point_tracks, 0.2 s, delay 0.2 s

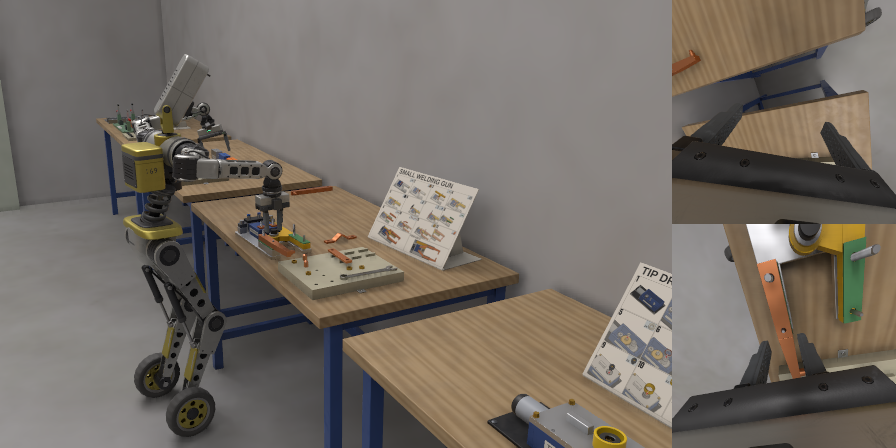R -220 14 2275, 0 95 30, 86 -16 49, 38. L -571 -347 3099, 25 93 27, -97 23 10, 110. Base. Camera 1664, 0 -95 -30
0: (271.3, 193.9, 2.239)
1: (264.8, 228.2, 2.261)
2: (279.7, 225.6, 2.289)
10: (208.0, 126.3, 3.067)
11: (202.9, 153.9, 3.105)
12: (228.6, 147.2, 3.092)
base: (0.000, 0.000, 0.000)

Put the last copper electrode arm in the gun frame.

0: (271.3, 193.8, 2.239)
1: (264.8, 228.1, 2.261)
2: (279.7, 225.5, 2.289)
base: (0.000, 0.000, 0.022)
